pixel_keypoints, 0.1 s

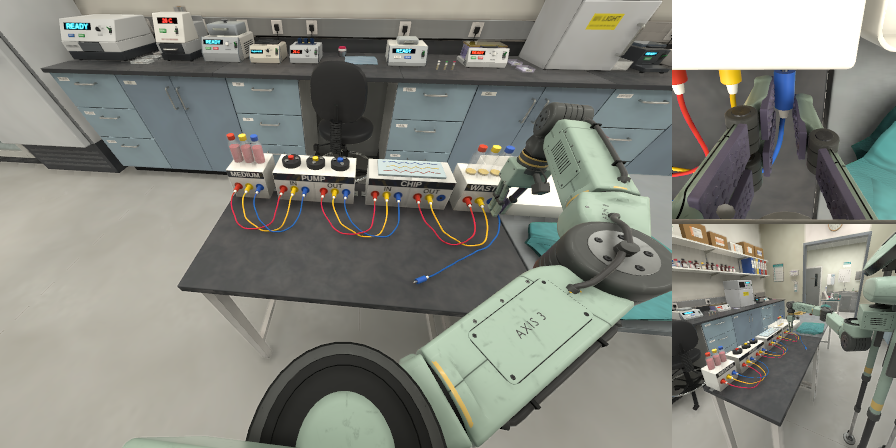R 472 -47 652, 0 68 73, 99 7 -7, 12. Base. Head 5 47. Camera 510, 0 -68 -73

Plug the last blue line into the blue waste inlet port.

R686423503657475502665475503 B500500500
